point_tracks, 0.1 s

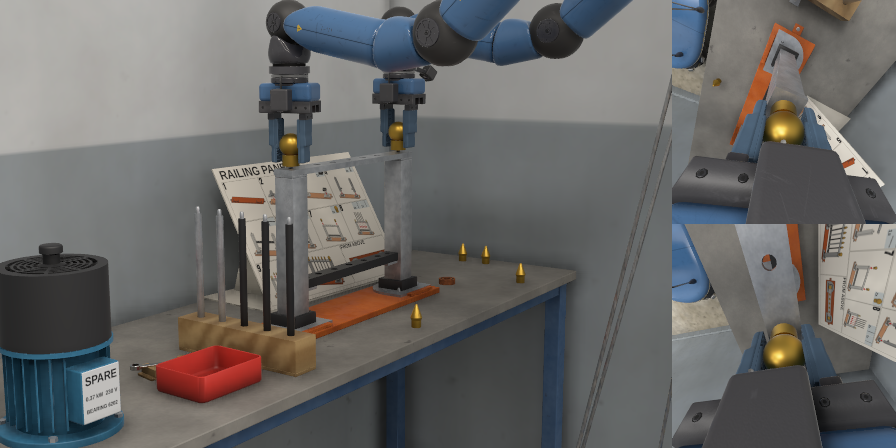R 124 -165 1975, 0 98 17, -80 -10 59, 39. L -77 -117 1704, 1 98 17, -93 -6 37, 39. Base. Camera 483, -1 -99 -17
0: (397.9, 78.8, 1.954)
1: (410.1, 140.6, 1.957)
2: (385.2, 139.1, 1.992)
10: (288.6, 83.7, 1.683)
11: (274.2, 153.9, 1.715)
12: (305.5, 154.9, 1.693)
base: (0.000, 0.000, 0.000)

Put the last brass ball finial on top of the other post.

0: (397.6, 79.5, 1.953)
1: (401.6, 140.9, 1.968)
2: (393.2, 140.4, 1.980)
10: (288.4, 84.5, 1.683)
11: (277.4, 154.7, 1.715)
12: (302.0, 155.9, 1.692)
